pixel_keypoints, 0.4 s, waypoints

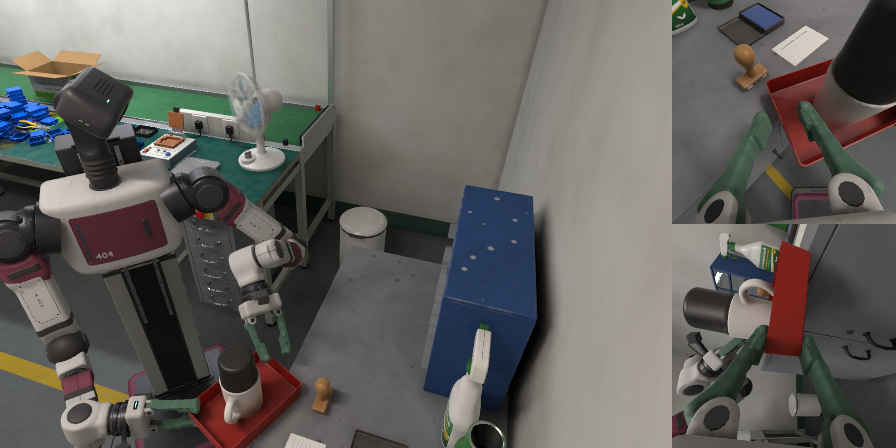R -296 391 909, 98 0 19, -11 80 59, 36. L -135 281 970, 34 92 -20, -80 18 -57, 34. Camera 1743, 0 -80 -61

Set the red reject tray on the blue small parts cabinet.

R296787501356775511357783488 L424629524430710527449700522
